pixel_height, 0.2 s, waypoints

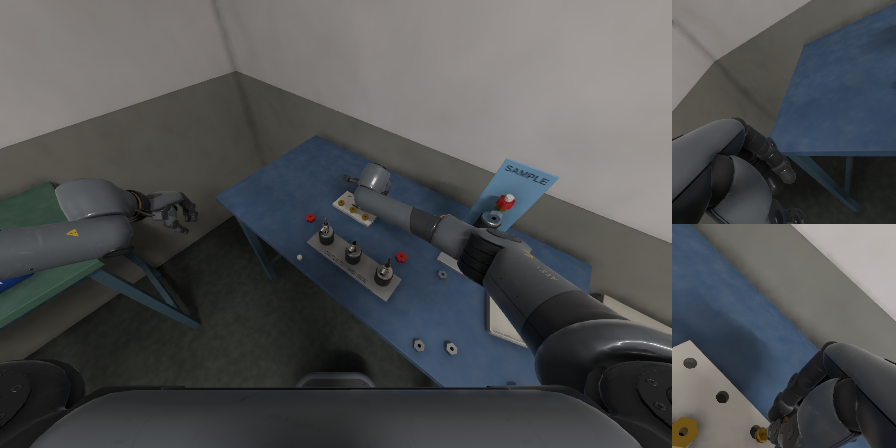R 145 615 599, 0 100 1, 48 -1 87, 0, tips 17 37 123, 24 51 125, 6 53 125, -13 40 65. L -401 474 373, 1 100 1, 0 1 -100, 24, tips 17 -26 123, 25 -67 125, 6 -67 125, -13 -40 67. Base. Head 0 52. Camera 696, 0 79 62, 100 0 0

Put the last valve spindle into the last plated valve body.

R371201105504488497500t500501500i500499500m500499499r500500500 L186222222500500500501t500499500i500500500m500501500r500500500 B500500500
